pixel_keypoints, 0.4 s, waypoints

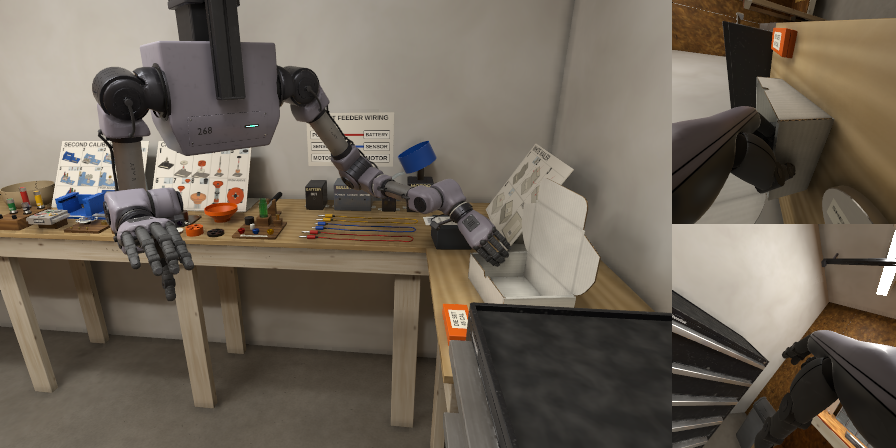R -247 86 639, 42 85 -31, 42 -49 -76, 96, tips 15 -12 123, 26 105 124, 5 106 125, -16 106 122, -40 102 103. L 424 93 1101, 72 67 18, 9 -35 93, 4, tips 15 -37 123, 21 -57 125, 5 -56 125, -12 -56 121, -29 -53 110. Base. Camera 535, -2 -94 -35

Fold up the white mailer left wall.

R317484500335602500345558500t500500500i500500500m500500500r500500500l500500500 L630506506659550499660554506t500495498i500503499m500502499r500501500l500499500 B500500500
